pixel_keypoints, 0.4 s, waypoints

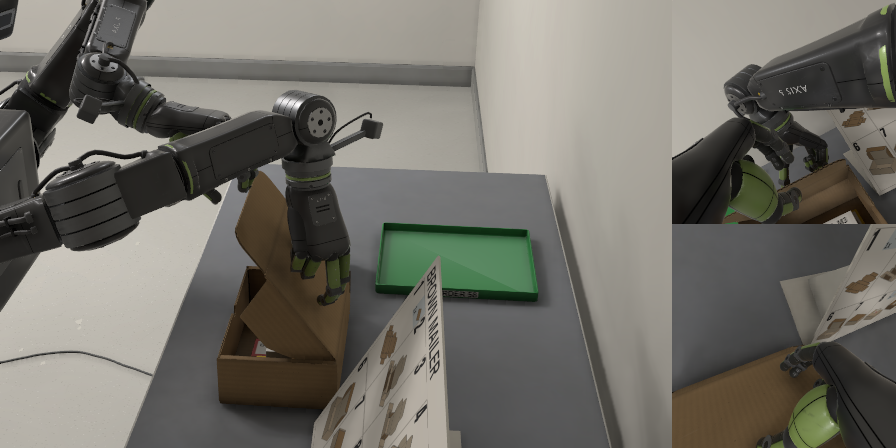R -31 59 1427, -25 59 76, 44 77 -46, 80, tips 15 -1 124, 24 95 125, 6 95 125, -10 40 66, -22 39 60. L -142 -48 1372, 43 88 19, -89 37 27, 28, tips 15 -25 124, 24 -68 125, 6 -68 125, -10 -40 66, -21 -39 60. Base. Camera 1723, 1 -89 -46

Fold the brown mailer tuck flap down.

R499483501460518501493608500t499499500i500500500m500501499l500500500 L354329502383460501409444502t500496500i500505500m500505500r500500500l500500500 B500500500
